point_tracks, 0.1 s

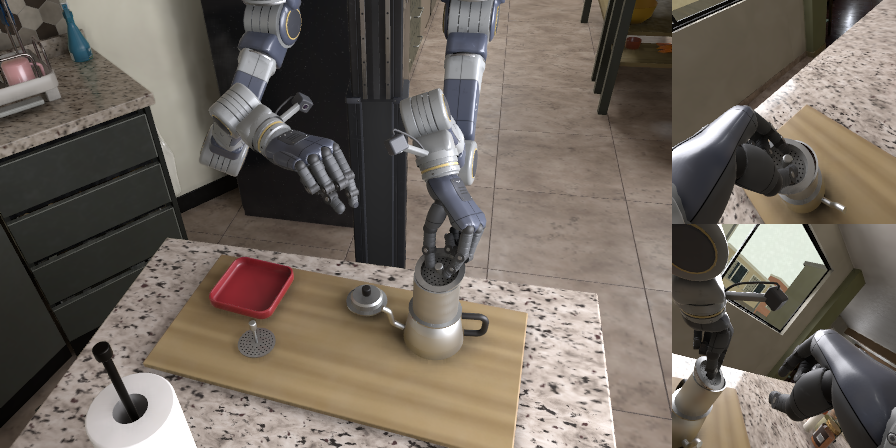R 13 -34 857, 50 86 11, 51 -19 -84, 11, tips 15 28 125, 15 64 126, 6 44 74, -10 40 66, -21 39 60. L 162 64 895, -24 90 35, -72 -41 56, 7, tips 15 -31 124, 15 -62 125, 6 -44 74, -10 -40 66, -22 -39 59. Base. Camera 795, -6 -78 -62
0: (302.8, 130.2, 0.844)
1: (338.4, 202.8, 0.870)
2: (349.3, 198.1, 0.844)
3: (0.015, 0.028, 0.125)
4: (0.015, 0.064, 0.126)
5: (0.006, 0.044, 0.074)
6: (-0.010, 0.040, 0.066)
7: (-0.021, 0.039, 0.060)
10: (463.6, 193.0, 0.853)
11: (431.9, 260.2, 0.903)
12: (446.0, 267.9, 0.887)
13: (0.015, -0.031, 0.124)
14: (0.015, -0.062, 0.125)
15: (0.006, -0.044, 0.074)
16: (-0.010, -0.040, 0.066)
17: (-0.022, -0.039, 0.059)
base: (0.000, 0.000, 0.000)

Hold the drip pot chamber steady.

0: (302.8, 130.2, 0.844)
1: (338.5, 202.8, 0.870)
2: (349.3, 198.1, 0.844)
4: (0.015, 0.065, 0.126)
5: (0.007, 0.044, 0.075)
10: (462.9, 193.4, 0.853)
11: (432.4, 261.1, 0.902)
12: (444.2, 267.6, 0.889)
13: (0.015, -0.034, 0.124)
14: (0.015, -0.058, 0.125)
15: (0.006, -0.044, 0.075)
16: (-0.010, -0.040, 0.065)
17: (-0.021, -0.039, 0.058)
